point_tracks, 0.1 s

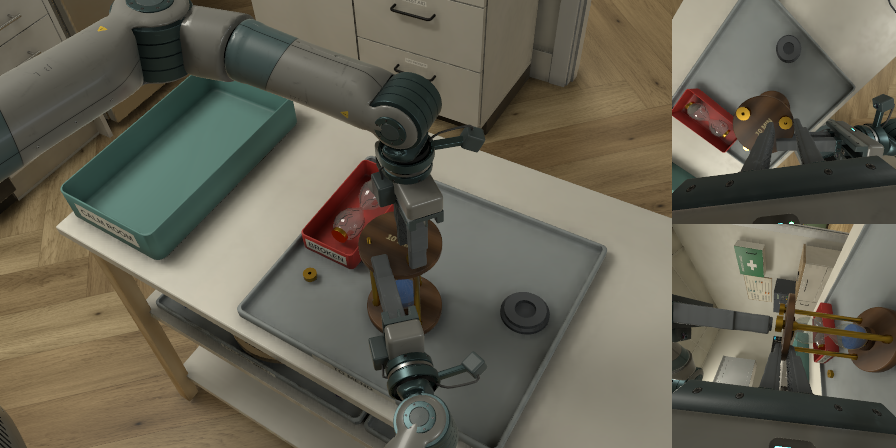R 67 65 1033, -18 -74 65, 11 64 76, 10. L 110 34 1001, 12 64 76, 29 71 -65, 35. Base. Camera 1015, -11 -64 -76
0: (399.1, 334.4, 0.955)
1: (379.5, 260.6, 1.022)
2: (380.6, 272.7, 1.045)
10: (407.7, 190.6, 0.911)
11: (417.8, 261.0, 0.984)
12: (404.1, 233.1, 1.019)
base: (0.000, 0.000, 0.000)

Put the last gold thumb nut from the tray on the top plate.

0: (399.3, 334.5, 0.955)
1: (379.7, 262.8, 1.026)
2: (380.4, 270.8, 1.041)
10: (376.3, 175.0, 0.926)
11: (396.1, 241.3, 1.002)
12: (368.5, 222.6, 1.031)
